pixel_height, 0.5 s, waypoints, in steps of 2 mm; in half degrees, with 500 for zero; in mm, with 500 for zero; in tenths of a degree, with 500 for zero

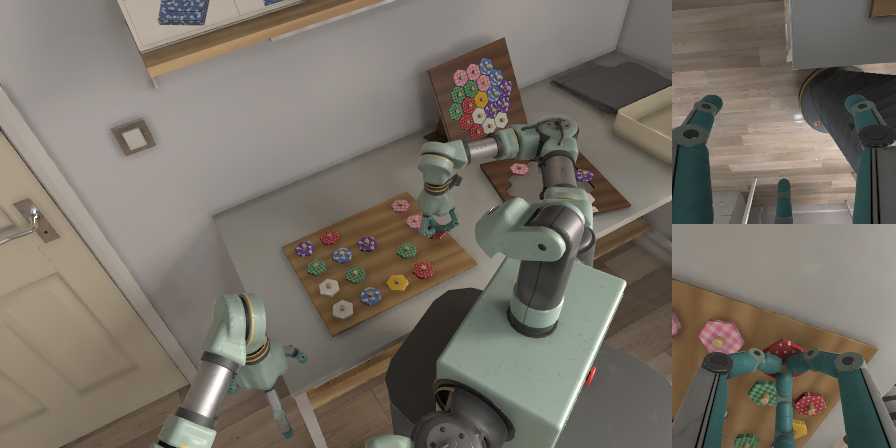R 142 938 895, 0 100 0, 25 0 -97, 8, tips 0 -12 132, 10 6 132, -10 6 132. L -229 823 410, 0 100 0, 62 0 79, 142, tips 0 82 147, 71 -41 147, -71 -41 147. Base. Camera 1781, -10 70 71, 99 14 0

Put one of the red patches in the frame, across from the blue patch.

R505205431500506499492t500505498i494497496m507496495 L273390479500500500500 B500500500
